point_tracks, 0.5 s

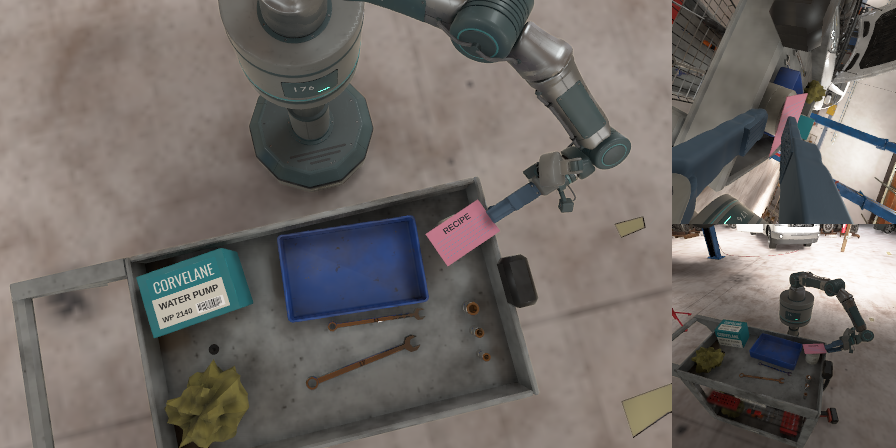R 351 -21 951, -77 56 31, -32 9 -94, 22. Camera 1953, 0 -12 -99
0: (543.3, 181.6, 0.914)
1: (493.2, 212.9, 0.970)
2: (493.8, 214.1, 0.931)

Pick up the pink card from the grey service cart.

0: (530.9, 189.9, 0.914)
1: (481.6, 220.7, 0.971)
2: (481.6, 222.3, 0.931)
